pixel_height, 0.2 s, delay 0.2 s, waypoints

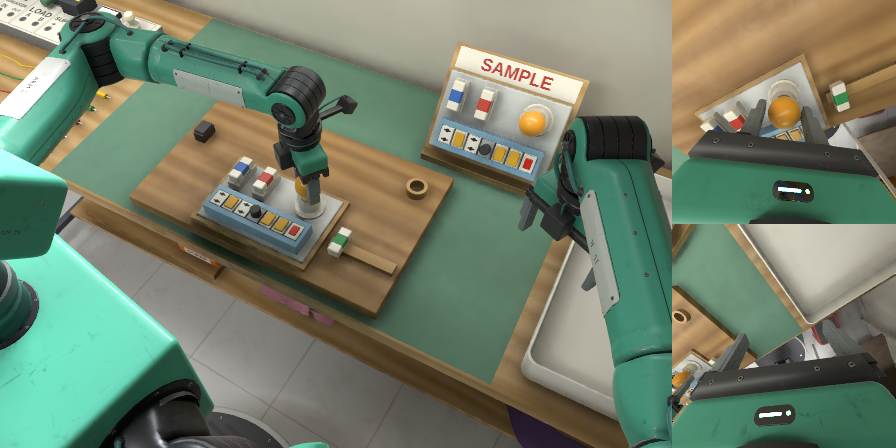R 276 723 467, -1 100 0, 56 1 -83, 110. L -86 838 690, 0 100 0, 40 0 -92, 51. Camera 942, -3 81 58, 100 4 0

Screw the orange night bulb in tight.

R557250218500500500500 L306184104500494500488
